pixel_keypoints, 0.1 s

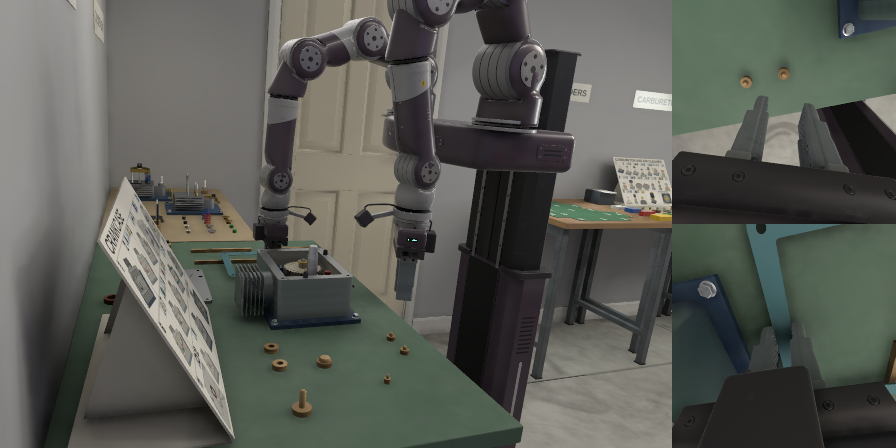R -156 111 1256, -8 97 23, -34 -24 91, 17. L 124 121 959, -8 97 23, 5 -22 97, 32. Base. Camera 426, 8 -97 -23

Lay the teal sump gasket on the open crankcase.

R438476491437551497435547485 L573502500 B500500500
